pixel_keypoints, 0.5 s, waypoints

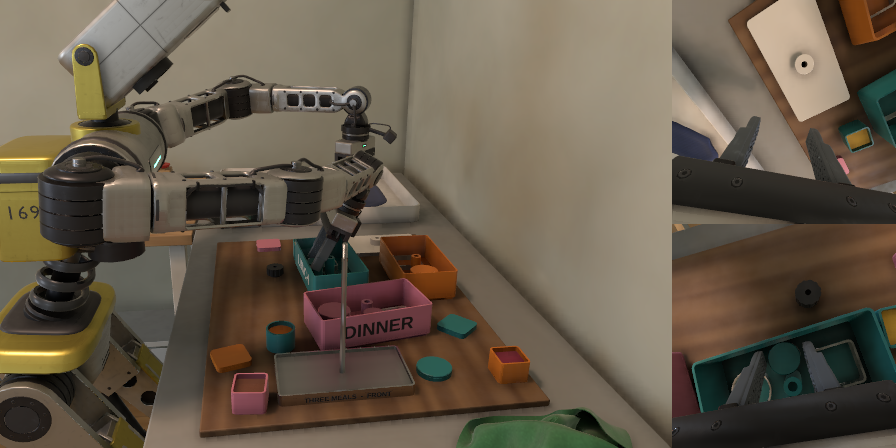R -41 72 1179, -47 85 23, -15 -34 93, 45. L 44 -87 1395, -1 94 34, -53 28 -80, 56. Base. Camera 1310, 2 -94 -34

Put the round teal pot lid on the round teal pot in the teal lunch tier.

R520452433501549425494523450 L518372500 B500500500
